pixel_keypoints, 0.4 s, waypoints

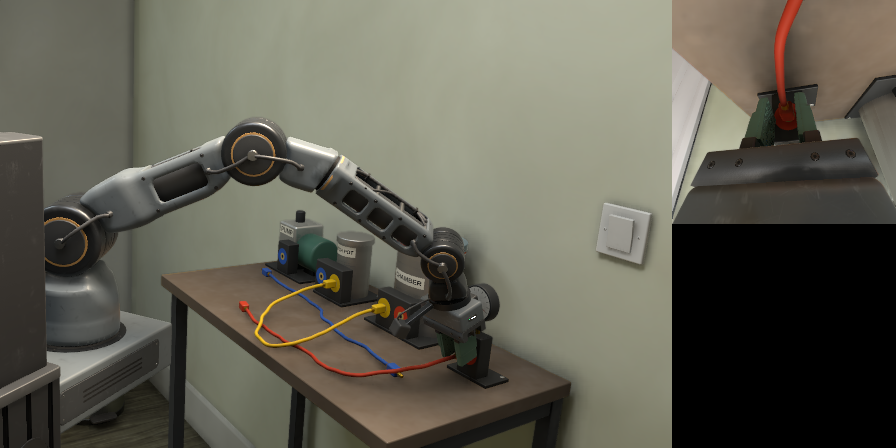R 210 217 1206, 21 89 41, -58 -23 78, 27. Base. Camera 530, 8 -97 -23

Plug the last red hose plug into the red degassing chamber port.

R596563494615661497591646497 B500500500
